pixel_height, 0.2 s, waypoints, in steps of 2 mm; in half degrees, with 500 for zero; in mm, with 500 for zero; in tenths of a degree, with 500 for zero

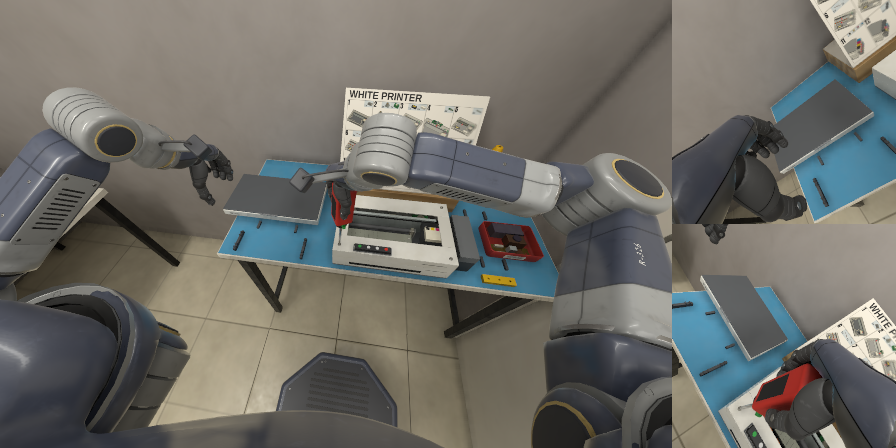R 8 373 333, 1 100 -1, -33 1 94, 36, tips 15 20 125, 21 71 126, 4 71 126, -13 70 122, -28 65 109. L -267 358 375, 0 100 0, -15 0 -99, 65, tips 15 -7 124, 21 -86 126, 3 -87 125, -12 -87 122, -27 -88 109. Base. Camera 1431, 0 80 60, 100 0 0

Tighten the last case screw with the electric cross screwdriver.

R339206526500500500485t500531491i500482495m500490497r501497499l500500500 L218186536500500500501t500500500i500500500m500499500r500500500l500499500 B500500500
